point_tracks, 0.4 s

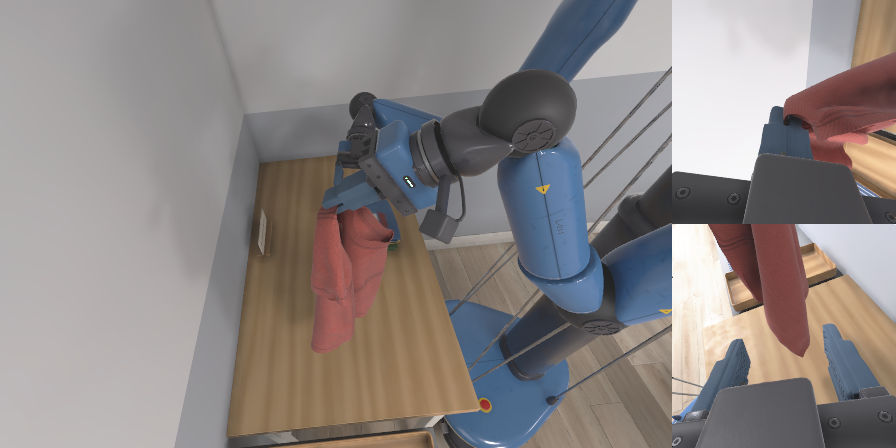R 42 -67 711, -12 96 -24, -98 -9 15, 69. L 0 -31 410, -77 30 56, 62 58 53, 3. Base. Camera 815, -6 -65 -76
0: (359.0, 145.6, 0.740)
1: (373.2, 194.8, 0.704)
2: (334.1, 192.0, 0.718)
10: (419.0, 161.2, 0.342)
11: (340.1, 204.5, 0.416)
12: (329.3, 193.6, 0.404)
base: (0.000, 0.000, 0.000)

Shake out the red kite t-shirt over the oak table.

0: (359.0, 145.6, 0.740)
1: (373.3, 194.8, 0.704)
2: (334.1, 191.9, 0.718)
10: (419.2, 161.2, 0.342)
11: (339.9, 204.1, 0.416)
12: (329.6, 193.8, 0.404)
